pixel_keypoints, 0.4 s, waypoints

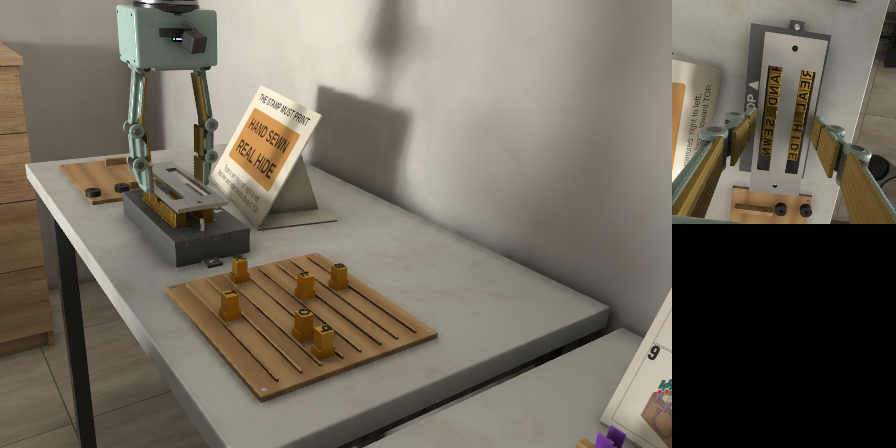R -250 -80 931, -6 93 37, -82 17 -55, 75. Camera 369, 6 -93 -36

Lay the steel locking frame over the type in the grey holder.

R336314495366426491313436497
